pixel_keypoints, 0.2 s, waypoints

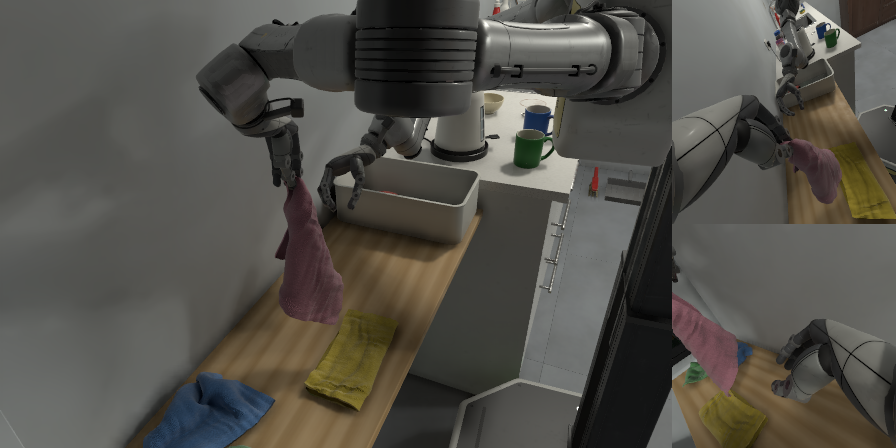R 13 -47 1162, -5 96 -28, -99 -1 15, 26, tips 15 30 134, 25 72 135, 6 71 135, -12 73 131. L -78 -75 899, 15 85 50, -18 52 -83, 0, tips 18 -47 132, 24 -59 136, 7 -58 134, -11 -54 131. Camera 818, -6 -84 -54

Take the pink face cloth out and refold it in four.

R505405502515475493491476493t500500500i500500500m500501500r500500500 L445335495452439496456431496t503473486i497519492m499509496r500500500
